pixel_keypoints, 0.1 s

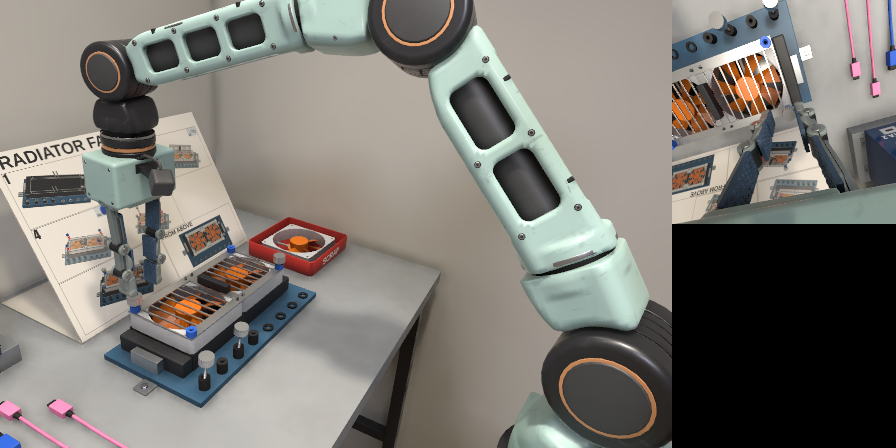R -277 71 684, -10 90 42, -49 33 -81, 30. Base. Camera 505, 9 -90 -42

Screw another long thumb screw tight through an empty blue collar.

R318460497331564500313590493
